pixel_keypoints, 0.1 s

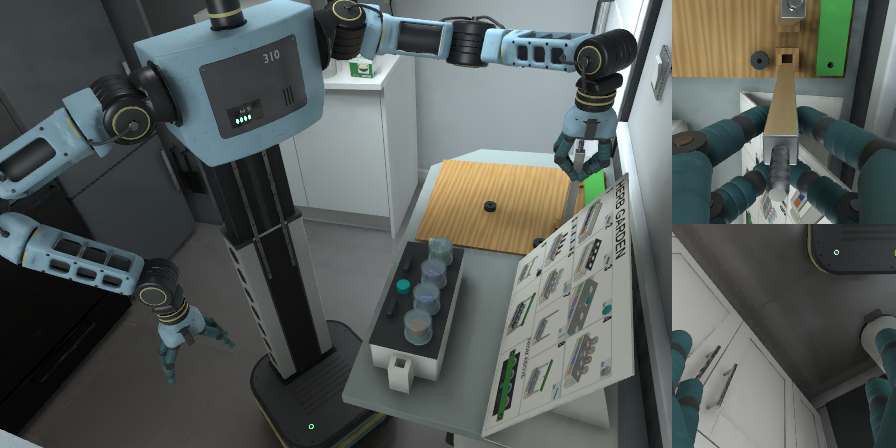R -290 274 955, 14 77 63, 81 -45 38, 112, tips 19 -66 131, 19 66 131, -19 66 131, -19 -66 131. L 463 -103 871, 14 77 62, 92 13 -36, 9, tips 19 12 130, 19 -13 131, -19 -6 128, -19 4 129. Base. Camera 761, -14 -77 -62

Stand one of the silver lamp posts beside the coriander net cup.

R342639500i500500500m500500500 L739304444732398451720397448t500480490i500531481m500522486r500477484
